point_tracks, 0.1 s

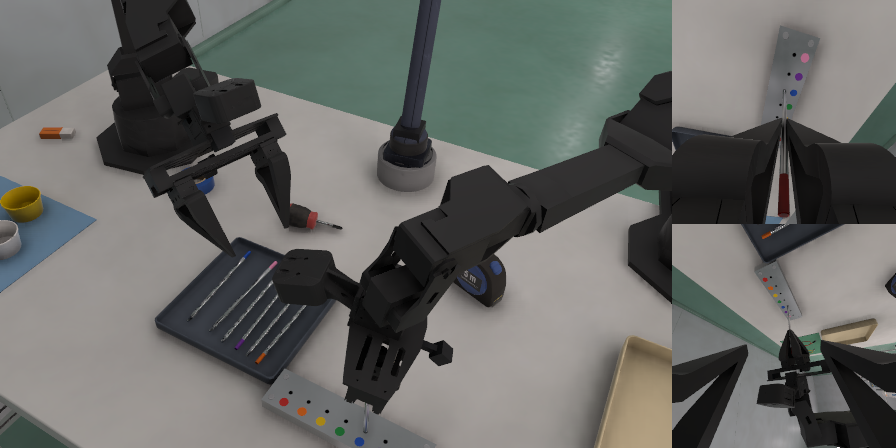R -83 8 634, 46 89 7, 77 -43 47, 66. L 31 162 616, -19 70 69, -32 62 -71, 4. Camera 637, 0 -75 -66
0: (201.8, 127.7, 0.625)
1: (220.7, 249.2, 0.613)
2: (288.9, 213.0, 0.654)
10: (396.5, 312.3, 0.533)
11: (362.1, 391.7, 0.607)
12: (368.7, 372.8, 0.624)

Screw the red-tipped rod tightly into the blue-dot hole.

0: (201.9, 127.8, 0.625)
1: (220.8, 249.2, 0.614)
2: (288.8, 213.1, 0.654)
10: (392.4, 319.5, 0.527)
11: (359.8, 388.4, 0.610)
12: (371.4, 375.2, 0.622)
